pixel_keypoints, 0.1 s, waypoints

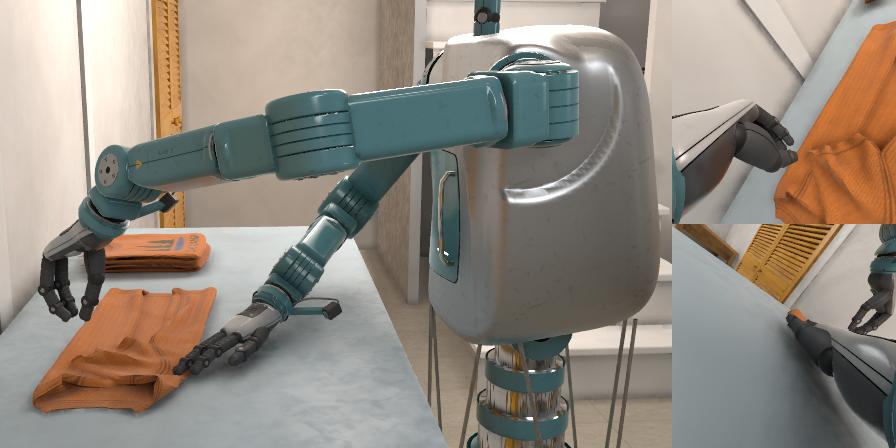R -148 243 1264, -18 97 -16, -59 -24 -77, 30, tips 55 104 74, 27 144 96, 4 153 102. L -352 117 1186, 0 98 21, 94 8 -34, 8, tips 15 -35 124, 21 -59 125, 4 -58 125. Base. Camera 1247, 1 -98 -22

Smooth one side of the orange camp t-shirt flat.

R413629500406751497390749506t500500500i500500501m499491509 L236499500249629500235625499t500500500i500500500m500500499 B500500500
